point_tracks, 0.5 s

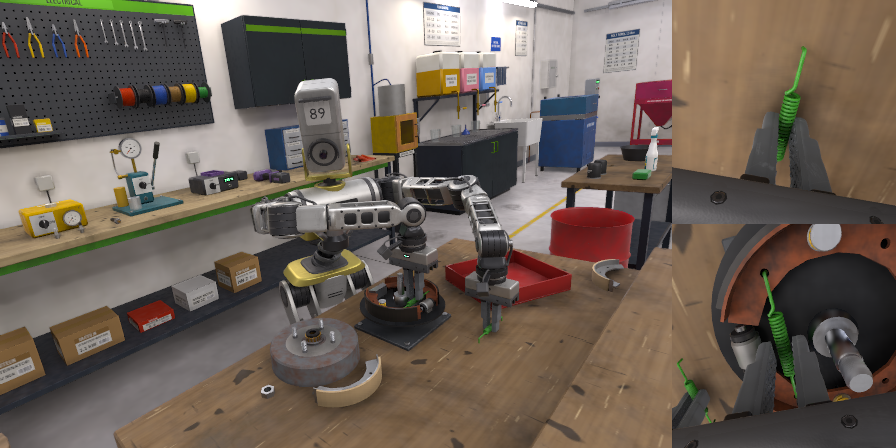R 195 171 1004, 10 95 28, -70 -13 70, 16. L 375 244 980, 10 95 28, -70 -14 70, 11. Base. Camera 567, -10 -95 -28
0: (411.3, 246.6, 0.970)
1: (419.8, 293.8, 0.991)
2: (407.6, 290.1, 1.017)
10: (490.5, 278.3, 0.946)
11: (483.9, 321.8, 0.990)
12: (496.3, 325.7, 0.969)
base: (0.000, 0.000, 0.000)

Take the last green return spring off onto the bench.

0: (411.7, 251.4, 0.974)
1: (420.1, 298.4, 0.995)
2: (408.0, 294.6, 1.020)
10: (490.4, 278.3, 0.946)
11: (486.0, 322.4, 0.987)
12: (494.0, 325.0, 0.973)
